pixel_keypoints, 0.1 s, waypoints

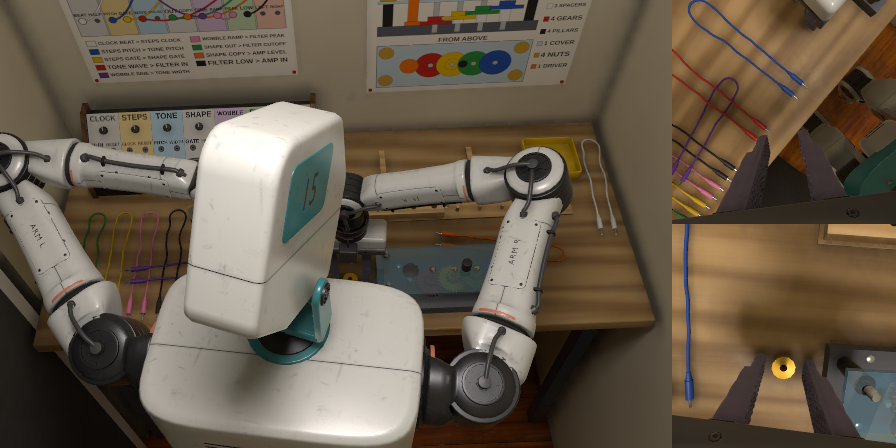R 28 103 1339, 3 57 82, 100 2 -6, 45. L -162 90 1197, 3 57 82, 75 53 -40, 36. Base. Camera 1178, -3 -57 -82

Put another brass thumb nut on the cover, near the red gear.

R512530501497579502530580502 L394519500416590500394563500 B500500500
